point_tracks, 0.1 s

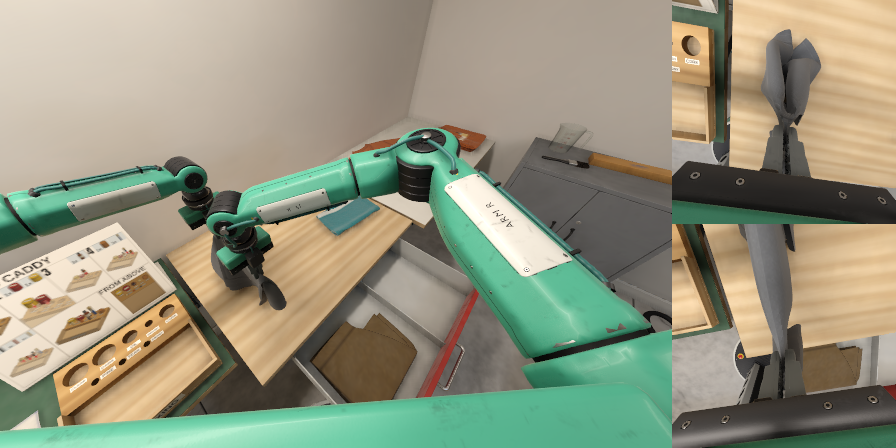R -206 126 586, 0 70 71, 67 -53 52, 4. L -356 29 681, 0 70 72, 68 -53 51, 4. Base. Camera 938, 0 -70 -71
0: (242.5, 241.9, 0.501)
1: (252.2, 274.2, 0.580)
2: (259.9, 268.4, 0.592)
10: (200.9, 202.2, 0.595)
11: (221.6, 230.3, 0.687)
12: (214.0, 234.7, 0.675)
base: (0.000, 0.000, 0.000)

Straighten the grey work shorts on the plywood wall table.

0: (242.8, 241.3, 0.501)
1: (252.5, 273.8, 0.580)
2: (260.2, 267.9, 0.592)
10: (201.0, 201.8, 0.594)
11: (221.7, 229.9, 0.686)
12: (214.1, 234.3, 0.674)
